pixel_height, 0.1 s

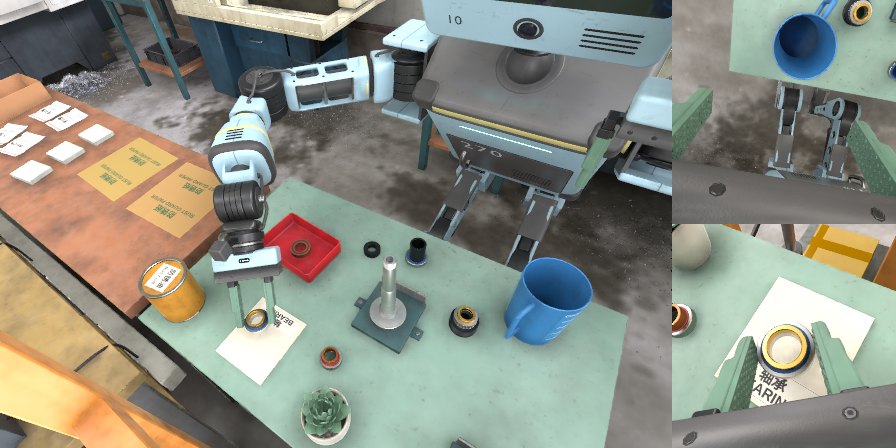R -194 569 296, 7 69 -72, -99 -1 -10, 45. L 330 319 302, 0 100 0, -80 0 59, 110. Base. Camera 625, -7 74 66, 100 9 0

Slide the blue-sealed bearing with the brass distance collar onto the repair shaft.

R264305092500495500491 L642193306 B500500500
